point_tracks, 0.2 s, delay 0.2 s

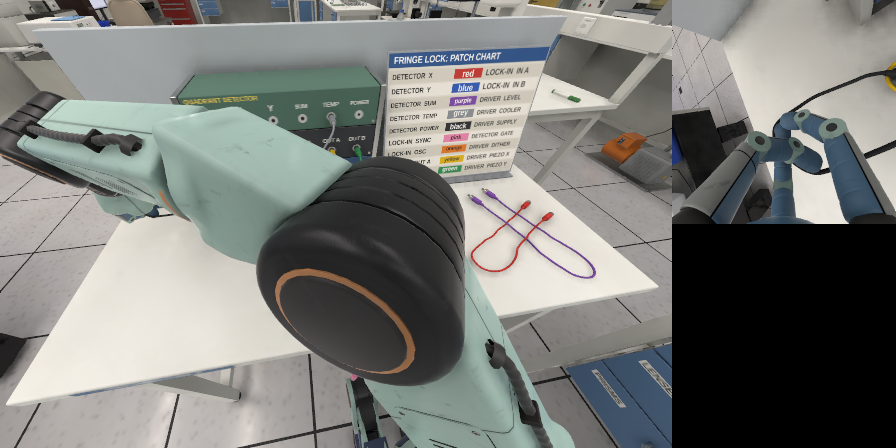R -386 -40 469, -37 19 91, 51 86 3, 11, tips 0 29 108, 6 1 143, -6 1 143. Base. Head -9 49. Camera 1276, 0 -66 -75
0: (122.5, 184.2, 0.360)
1: (146.6, 197.6, 0.469)
2: (154.6, 210.5, 0.470)
3: (0.000, 0.029, 0.108)
4: (0.006, 0.001, 0.143)
5: (-0.006, 0.001, 0.143)
base: (0.000, 0.000, 0.000)
head: (-0.150, 0.851)

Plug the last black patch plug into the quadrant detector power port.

0: (135.6, 201.7, 0.352)
1: (162.6, 214.0, 0.463)
2: (167.0, 222.6, 0.463)
3: (0.000, 0.029, 0.109)
4: (-0.001, 0.000, 0.140)
5: (0.000, 0.000, 0.140)
head: (-0.153, 0.851)
